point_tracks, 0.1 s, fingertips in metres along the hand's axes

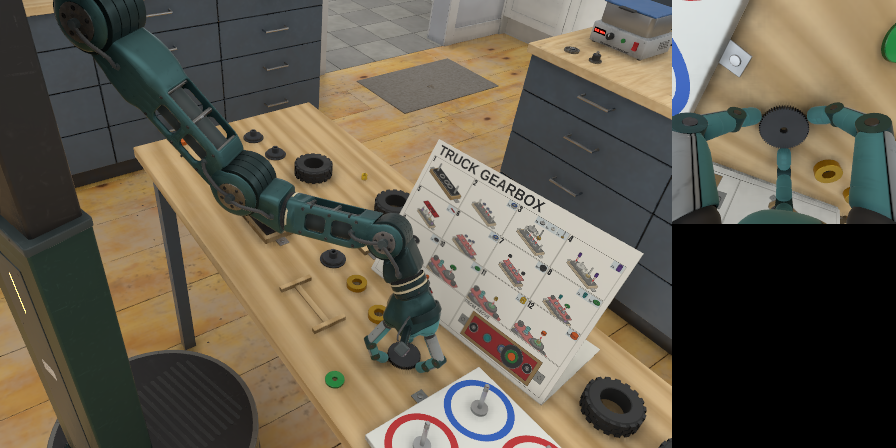R 122 235 1043, -5 78 63, -68 -49 55, 59, tips 0 -38 144, 33 19 145, -33 19 145. Base. Camera 836, 5 -78 -63
0: (412.2, 307.7, 0.968)
1: (419.8, 367.5, 1.021)
2: (387.0, 340.5, 1.064)
3 thumb: (0.000, -0.038, 0.144)
4 index: (0.033, 0.019, 0.145)
5 middle: (-0.033, 0.019, 0.145)
base: (0.000, 0.000, 0.000)

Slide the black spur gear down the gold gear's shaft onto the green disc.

0: (411.7, 308.7, 0.969)
1: (419.4, 368.4, 1.022)
2: (386.5, 341.3, 1.066)
3 thumb: (0.000, -0.037, 0.144)
